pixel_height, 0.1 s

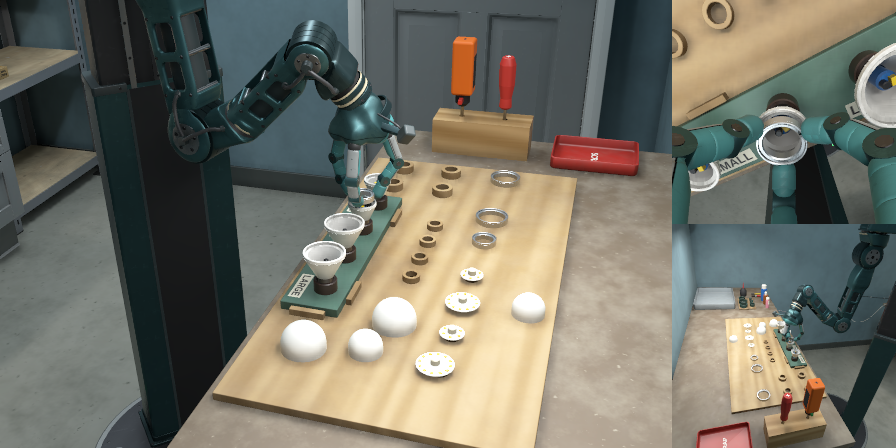R 25 545 1132, -1 100 0, -97 0 -24, 33, tips 0 -26 152, 20 12 152, -22 13 152. Base. Camera 642, -1 47 88, 100 3 0

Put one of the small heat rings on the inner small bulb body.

R361193092500500500485t500506498i495495498m505494497 B500500500
